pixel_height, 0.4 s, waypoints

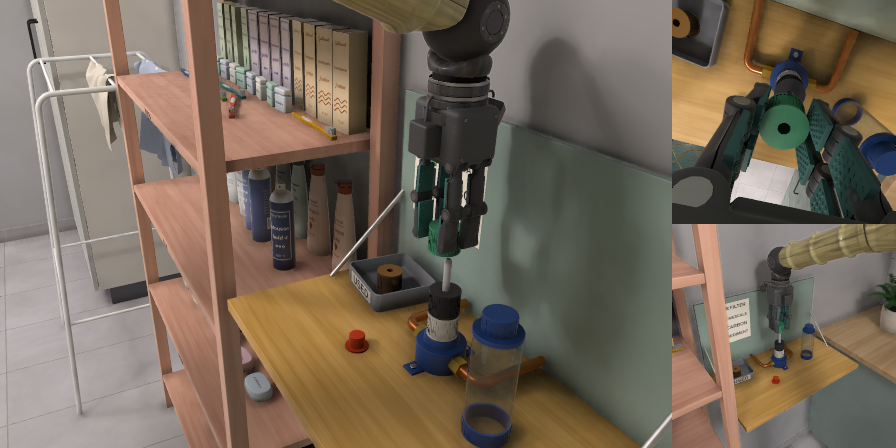R 127 295 630, -1 100 1, 45 1 -89, 35. Camera 482, 0 42 91, 100 0 0

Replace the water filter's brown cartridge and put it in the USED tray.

R449231182500500499465
